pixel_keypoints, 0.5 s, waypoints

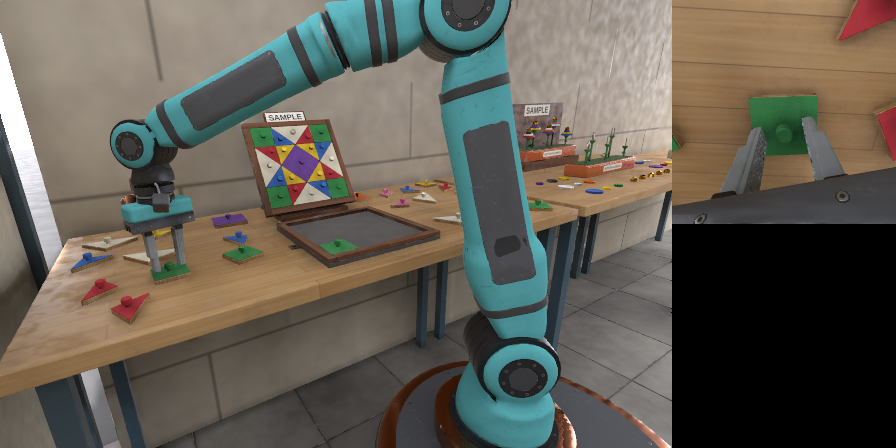R -326 73 684, 4 96 29, -70 24 -67, 36. Camera 286, -4 -95 -29

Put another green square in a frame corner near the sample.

R322468502342554491325561514
